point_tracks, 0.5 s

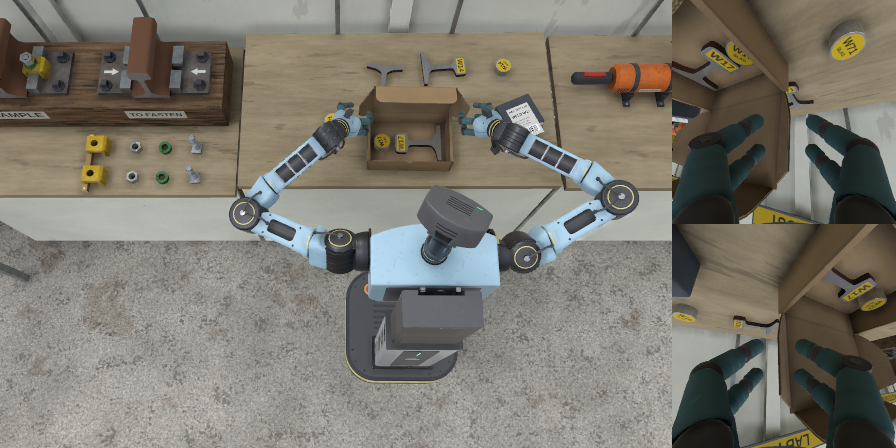R 400 -326 1783, -37 -42 83, -87 46 -15, 32, tips 18 -28 130, 19 19 129, -19 19 129, -19 -32 132. L 67 -328 1790, 40 -42 82, -86 -47 18, 43, tips 19 30 131, 19 -29 131, -19 -29 130, -19 33 131. Base. Camera 1789, -1 -30 -95
0: (491.3, 126.1, 1.684)
1: (475.0, 111.1, 1.787)
2: (460.6, 118.5, 1.779)
3: (0.018, -0.028, 0.130)
4: (0.019, 0.019, 0.129)
5: (-0.019, 0.019, 0.129)
6: (-0.019, -0.032, 0.132)
10: (341.7, 125.7, 1.691)
11: (348.0, 110.0, 1.795)
12: (366.1, 119.1, 1.784)
13: (0.019, 0.030, 0.131)
14: (0.019, -0.029, 0.131)
15: (-0.019, -0.029, 0.130)
16: (-0.019, 0.033, 0.131)
base: (0.000, 0.000, 0.000)

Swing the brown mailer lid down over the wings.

0: (519.4, 112.6, 1.707)
1: (489.1, 99.1, 1.796)
2: (478.3, 114.6, 1.779)
3: (0.018, -0.031, 0.131)
4: (0.019, 0.031, 0.131)
5: (-0.019, 0.030, 0.131)
6: (-0.019, -0.031, 0.131)
10: (311.6, 111.4, 1.716)
11: (334.8, 98.1, 1.803)
12: (346.7, 113.5, 1.785)
14: (0.019, -0.031, 0.131)
15: (-0.019, -0.031, 0.131)
16: (-0.019, 0.031, 0.131)
